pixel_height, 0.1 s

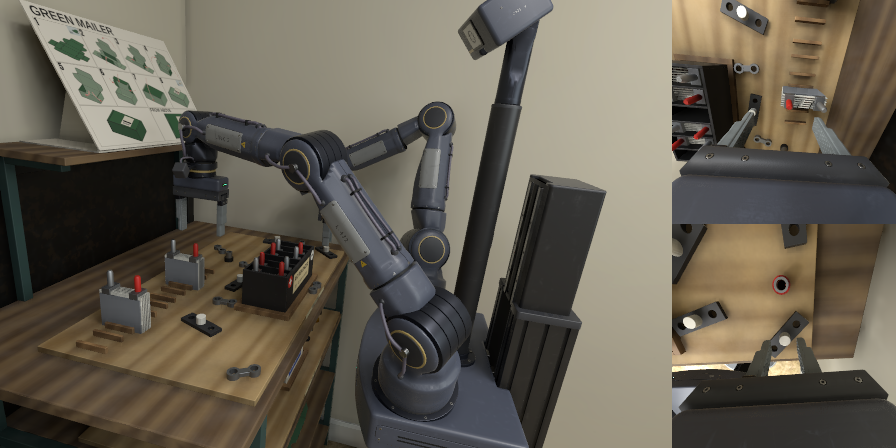R 10 390 1132, 0 100 0, 18 0 98, 36. L -282 289 845, 0 100 0, -98 0 22, 85. Base. Camera 449, 3 29 96, 100 -10 0

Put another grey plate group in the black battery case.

R326239059 L185230149500500501500 B500500500
